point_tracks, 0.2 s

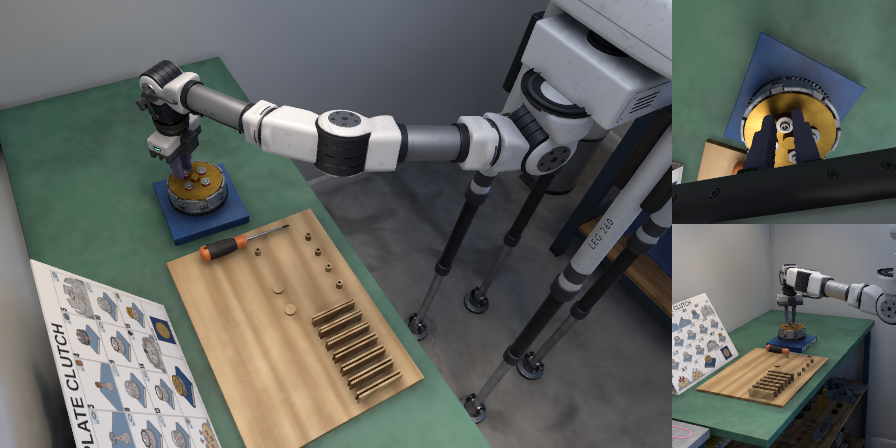R -331 -118 1120, -7 62 78, 41 -69 59, 19. Base. Camera 933, 7 -62 -78
0: (172.0, 125.5, 1.026)
1: (176.2, 173.9, 1.109)
2: (186.8, 162.6, 1.131)
base: (0.000, 0.000, 0.000)

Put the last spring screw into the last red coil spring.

0: (172.8, 125.2, 1.027)
1: (178.0, 169.6, 1.117)
2: (186.5, 165.8, 1.125)
